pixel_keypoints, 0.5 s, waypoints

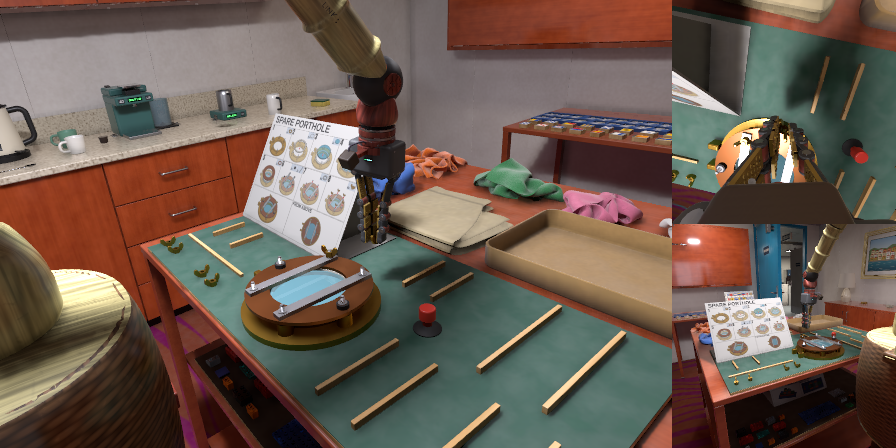R 76 14 873, 3 89 45, 79 26 -55, 14. Base. Camera 487, -8 -91 -40

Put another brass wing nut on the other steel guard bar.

R525447440520538437530542446 B500500500
